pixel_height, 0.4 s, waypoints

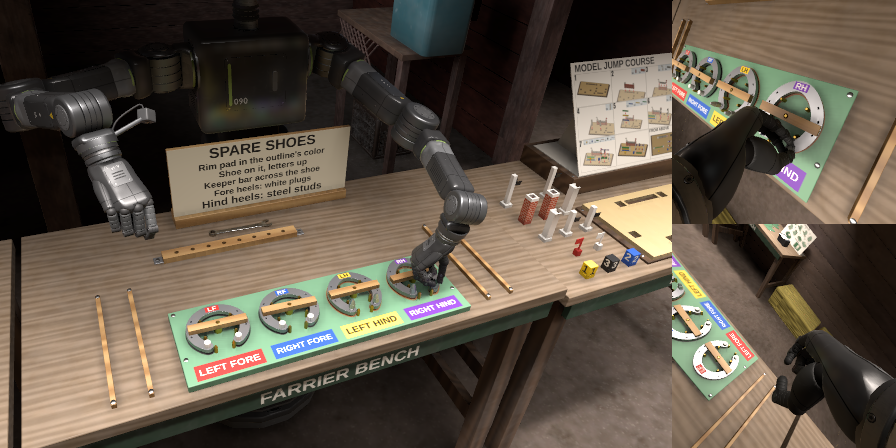R -301 619 790, 1 100 0, 70 0 -72, 10, tips 17 29 106, 17 65 108, 7 43 74, -10 40 66, -22 39 59. L 299 867 993, 36 93 -6, 92 -37 -12, 3, tips 17 -37 124, 23 -58 126, 5 -51 122, -10 -43 56, -22 -42 51. Base. Camera 920, 4 59 81, 100 -7 0

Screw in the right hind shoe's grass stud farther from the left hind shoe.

R139233301500499500501t500500500i500500500m500500499r500500500l500500500 L434279052500500499506t501504499i500497500m500497500r500501501l500500500 B499500500
